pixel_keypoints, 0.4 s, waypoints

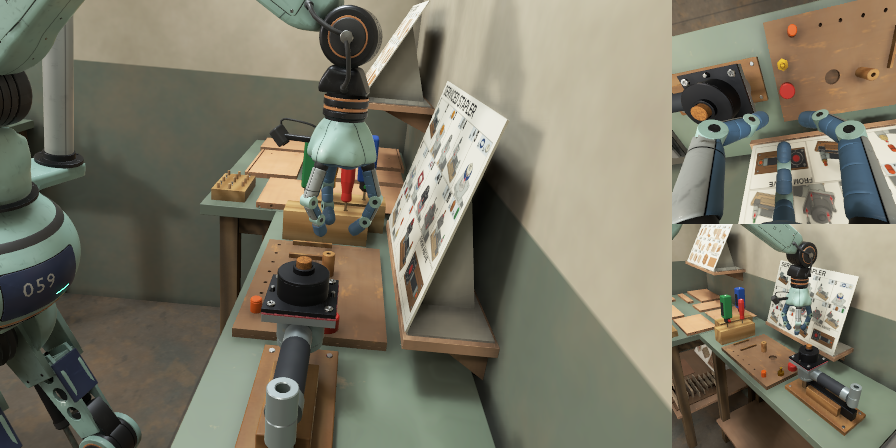R -1 -3 734, -8 93 36, 68 -21 70, 40, tips 0 -29 146, 24 14 147, -24 14 147. Base. Camera 466, 8 -93 -37

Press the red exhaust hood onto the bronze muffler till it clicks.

R500495571477612567508593570t500496500i504502500m496503500 B500500500
